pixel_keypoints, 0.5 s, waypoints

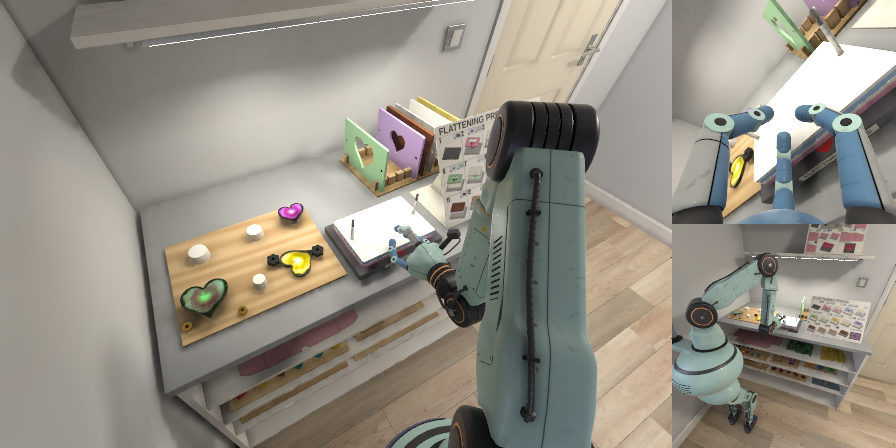R 167 32 818, -40 -51 76, 27 72 63, 30, tips 0 -22 146, 20 11 146, -21 12 147. Base. Head -27 46. Camera 1561, 0 -69 -72

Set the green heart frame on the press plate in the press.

R581459528543452545554463531t500499500i499500501m502499500 E500501
